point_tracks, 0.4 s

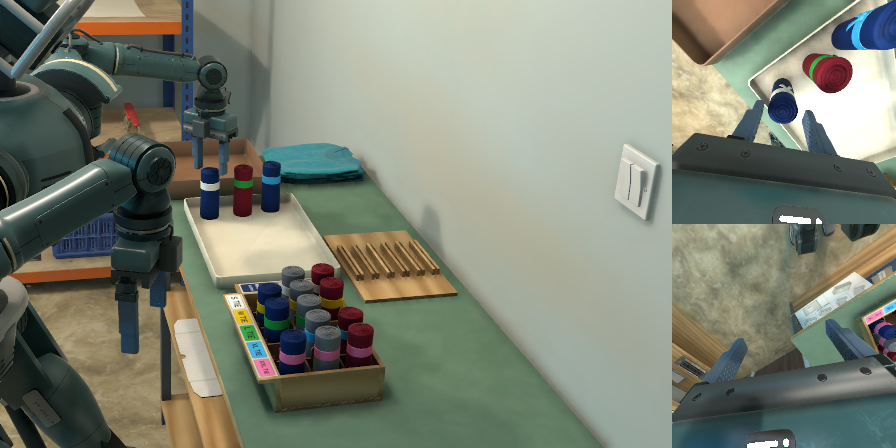R -239 119 1292, -6 91 40, 12 -39 91, 110. L -271 -126 2239, -5 92 40, 87 23 -44, 54. Base. Camera 921, 6 -91 -40
0: (142.2, 231.1, 1.244)
1: (127.7, 344.4, 1.233)
2: (158.1, 294.9, 1.352)
10: (209.7, 112.0, 2.191)
11: (223.9, 168.7, 2.223)
12: (195.9, 161.5, 2.255)
base: (0.000, 0.000, 0.000)

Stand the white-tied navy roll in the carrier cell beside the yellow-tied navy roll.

0: (142.3, 231.0, 1.244)
1: (127.8, 344.3, 1.233)
2: (158.2, 294.8, 1.351)
10: (209.6, 120.0, 2.198)
11: (223.7, 176.4, 2.229)
12: (195.9, 169.2, 2.262)
